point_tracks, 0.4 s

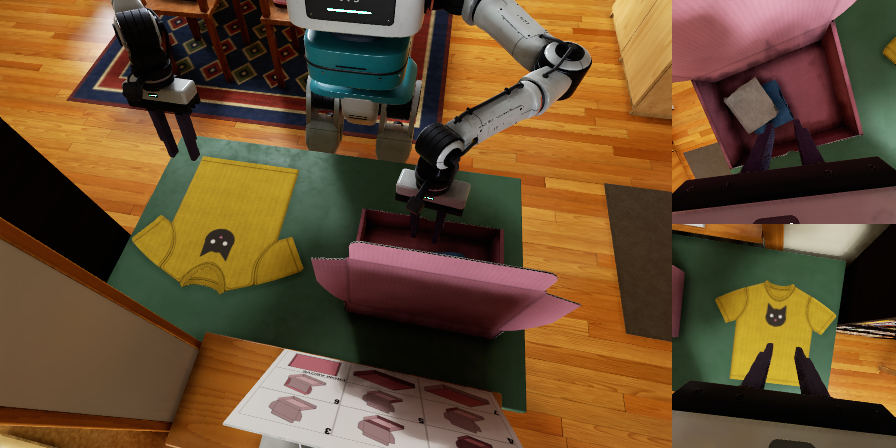R -336 -159 853, 0 65 76, -97 -17 15, 40. L 196 21 849, 10 58 81, -92 -26 30, 36. Base. Camera 903, -5 -49 -87
0: (164.4, 102.3, 0.762)
1: (195.1, 152.7, 0.849)
2: (170.1, 148.8, 0.857)
10: (429.7, 198.1, 0.753)
11: (411.8, 229.4, 0.858)
12: (436.8, 236.3, 0.841)
base: (0.000, 0.000, 0.000)

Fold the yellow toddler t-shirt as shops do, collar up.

0: (164.2, 102.9, 0.762)
1: (195.1, 153.2, 0.849)
2: (170.0, 149.3, 0.858)
10: (429.6, 198.8, 0.753)
11: (411.7, 229.9, 0.858)
12: (436.7, 236.8, 0.841)
base: (0.048, 0.000, 0.000)
